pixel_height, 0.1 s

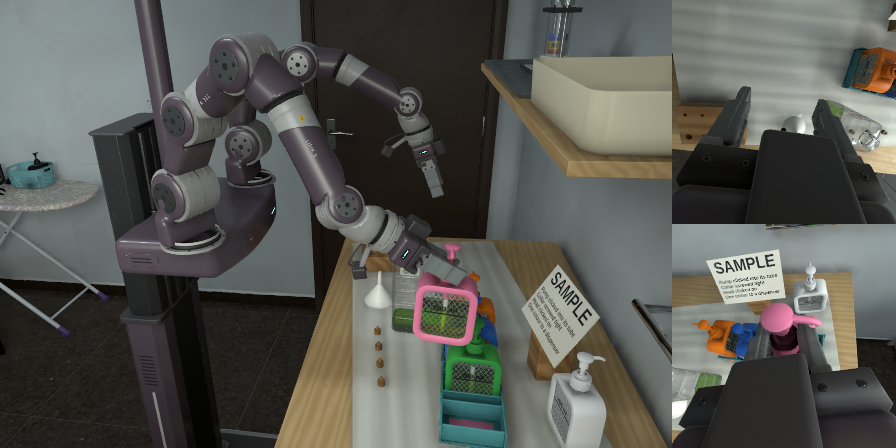R 184 416 758, 84 54 5, 6 0 -100, 31. L 243 431 1225, 34 94 -6, -16 0 -99, 72. Base. Camera 742, -1 40 92, 100 3 0

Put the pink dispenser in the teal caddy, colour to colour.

R467286306503495497469 L436185311500500500500
